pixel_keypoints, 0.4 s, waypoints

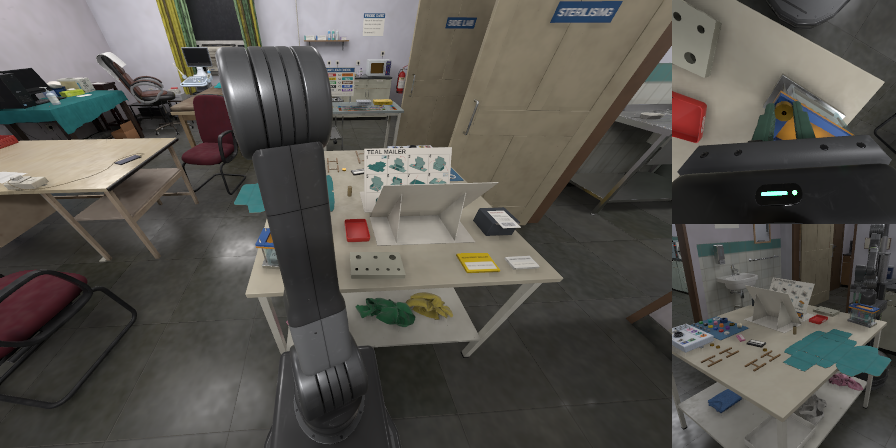R -99 58 751, 0 76 65, -84 35 -41, 23. Base. Head -4 40. Camera 674, 0 -76 -64

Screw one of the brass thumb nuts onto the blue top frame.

R466482501476520503463529498 B500500500 E501500
